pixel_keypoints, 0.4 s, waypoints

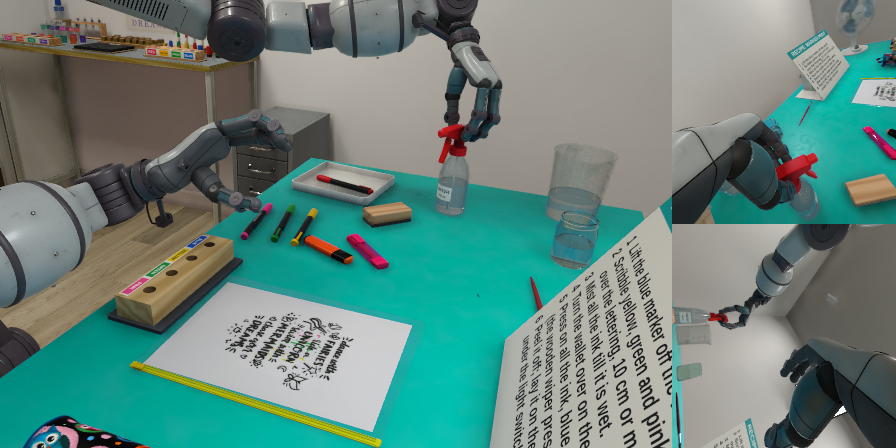R -106 -79 793, 89 30 -35, 38 -91 19, 83, tips 21 6 153, 33 109 155, 9 110 155. L 252 -189 1063, -19 93 32, -58 -37 72, 24, tips 21 -36 153, 34 -81 155, 9 -80 155. Base. Camera 450, 4 -90 -43

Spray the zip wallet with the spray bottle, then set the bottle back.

R364390500414465501441378500t500500500i500500500m500500500 L641266500620356493629359507t503476492i499513497m499512495 B500500500
